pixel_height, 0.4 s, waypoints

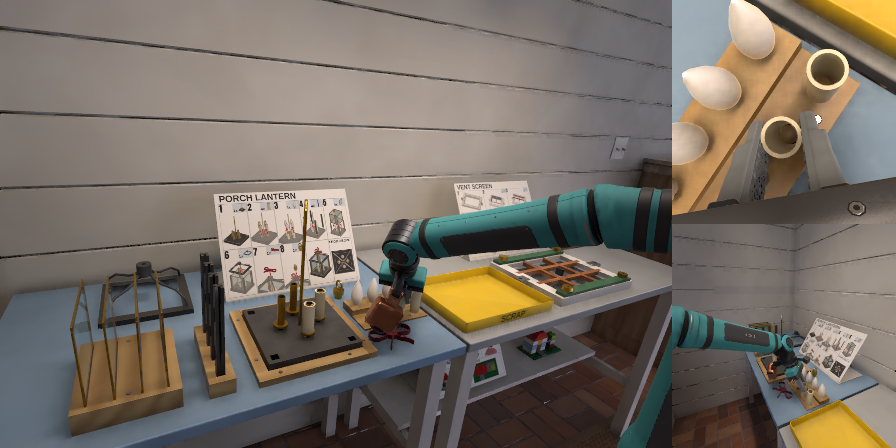R 212 496 922, 16 87 47, 95 0 -31, 25. Base. Camera 555, 2 31 95, 100 -7 0

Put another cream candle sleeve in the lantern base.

R399283099500498500495 B500500500
